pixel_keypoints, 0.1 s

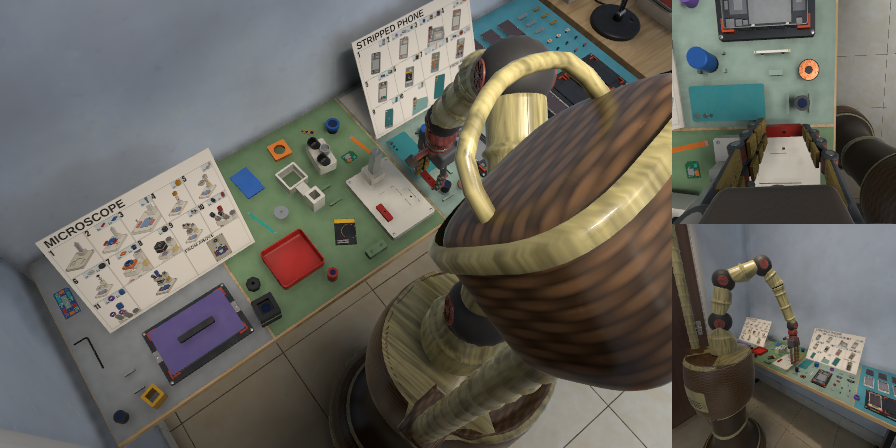R 256 -131 1434, 5 38 92, 59 73 -33, 55. Base. Camera 2092, 3 -46 -89

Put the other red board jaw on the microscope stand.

R583411501571430500585456503 B500500500
